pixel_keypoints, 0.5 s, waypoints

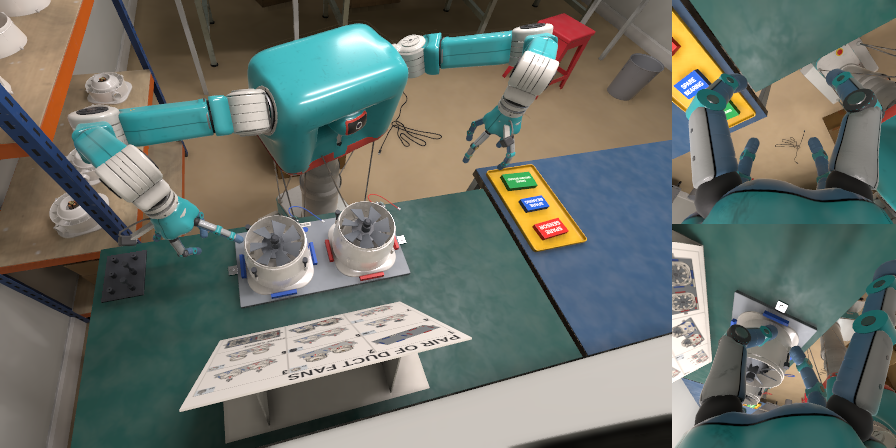R -287 37 694, 17 54 82, 12 -84 53, 24, tips 0 -19 123, 96 0 109, 0 19 123, -96 0 109. L 381 -188 843, -7 54 84, -86 39 -33, 104, tips 0 63 123, 57 0 123, 0 -55 123, -54 0 123. Base. Camera 764, 6 -54 -84

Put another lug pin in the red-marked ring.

R262493522308549517314526511t500501500i500500500m500500500r500500500 L670332501634397508658381494t500482500i478500500m500521500r522500500 B500500500
